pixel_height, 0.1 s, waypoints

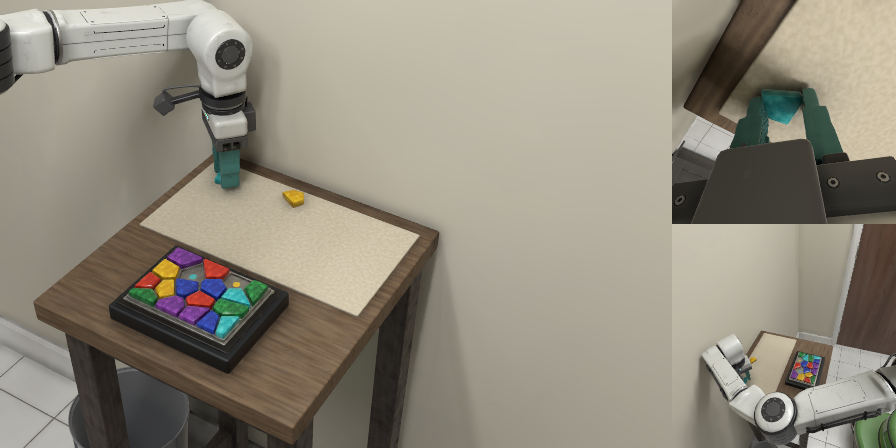R -140 812 1126, 0 100 0, 34 0 -94, 34. Base. Camera 836, 3 63 78, 100 -4 0

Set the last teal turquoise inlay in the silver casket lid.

R225165037500501500494 B500500500
